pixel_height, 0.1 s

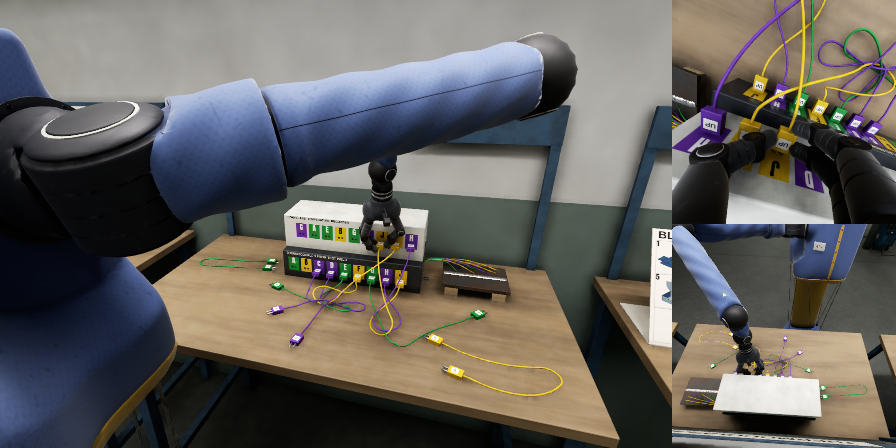R 131 503 1053, 4 96 27, -100 5 -2, 16, tips 0 -20 174, 15 18 177, -15 18 177. Base. Camera 667, -1 38 92, 100 2 0

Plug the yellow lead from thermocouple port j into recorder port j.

R381242165499497501485t500526487i500477490m500480491 B500500500
